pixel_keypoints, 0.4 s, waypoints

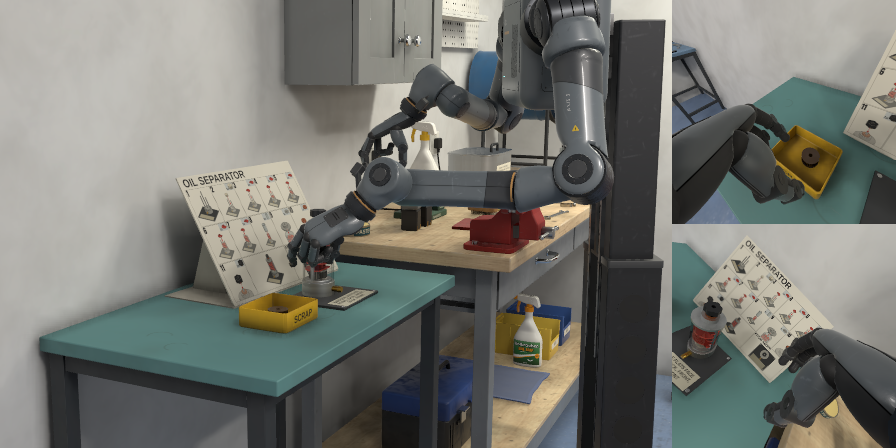R 112 -128 2078, -1 98 18, -95 -6 30, 57, tips 17 10 124, 27 84 125, 6 83 125, -13 41 67. L -45 71 1735, -22 77 60, 86 -14 48, 38, tips 17 -9 124, 27 -83 125, 6 -44 75, -13 -41 66. Base. Camera 502, 0 -98 -17

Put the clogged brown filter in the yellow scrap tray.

R548338500564417500530415501t500500500i500500500m500500500r500500500 L510464485510535487482542485t500500500i500500500m500500500r500500501 B500500500
